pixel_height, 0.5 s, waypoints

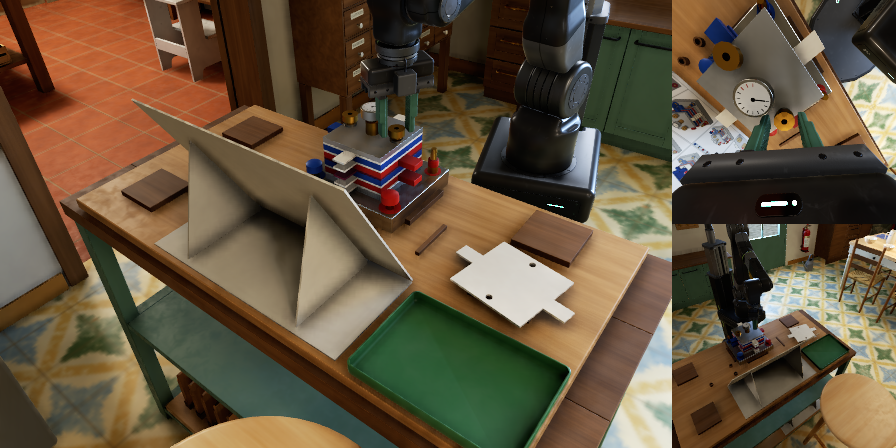R 77 470 857, 0 100 0, 96 0 29, 39. Base. Camera 645, -4 62 78, 100 6 0

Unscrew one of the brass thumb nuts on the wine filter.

R395128170500524500461 B500500500
